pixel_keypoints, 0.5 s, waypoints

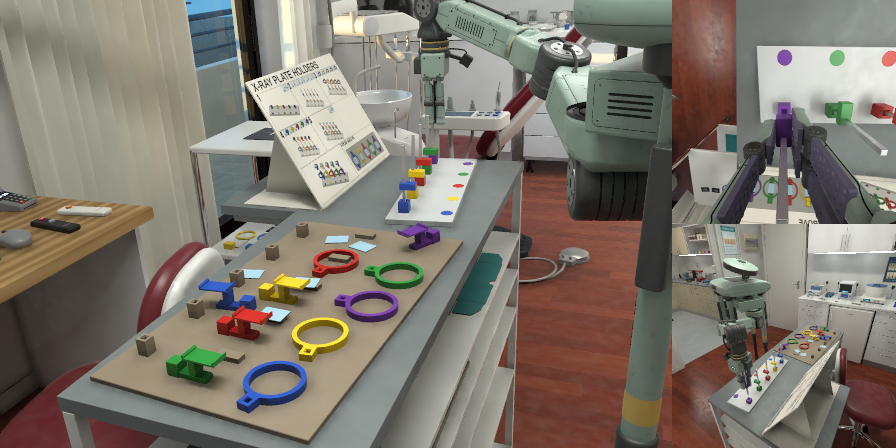R 235 -255 1533, 7 93 37, -30 37 -88, 15. Base. Camera 468, -7 -93 -37

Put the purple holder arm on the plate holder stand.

R597287510599361508597365512 B500500500
